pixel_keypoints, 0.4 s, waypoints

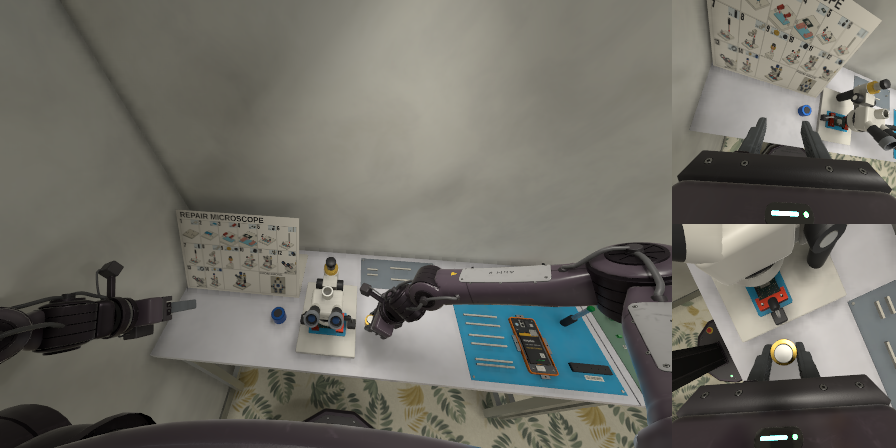R 105 291 726, -29 53 80, 42 -68 60, 33. L -365 193 570, 23 19 96, 96 -20 -19, 49. Base. Head 5 48. Camera 837, 0 -67 -74

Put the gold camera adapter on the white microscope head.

R539581411522619418521608395 L291634501 B500500500
